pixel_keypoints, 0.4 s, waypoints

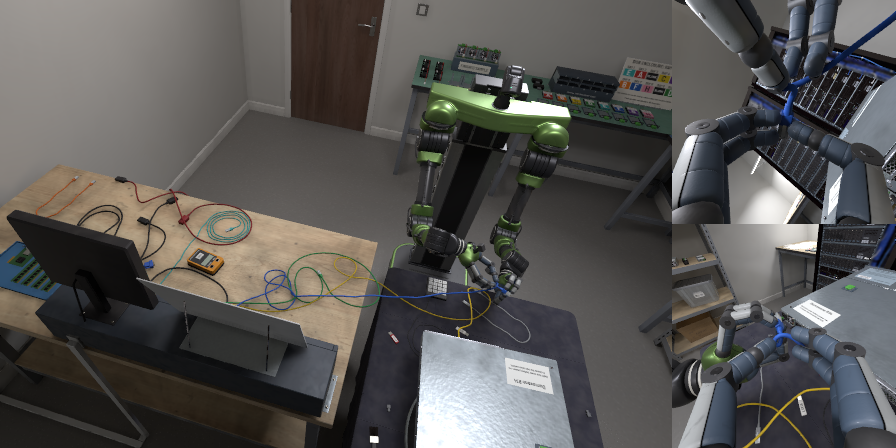R 532 196 1325, 61 77 -21, -73 44 -52, 16, tips 0 -17 145, 12 16 147, -12 16 146. L 575 232 1304, -34 12 -93, -52 81 29, 7, tips 0 13 129, 12 -11 129, -12 -12 130. Base. Camera 2107, 8 -70 -70

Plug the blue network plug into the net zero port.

R634553510663589502654599500t500499501i500500500m500500500 L667588500667604499671599501t500489494i500508495m500509494 B500500500
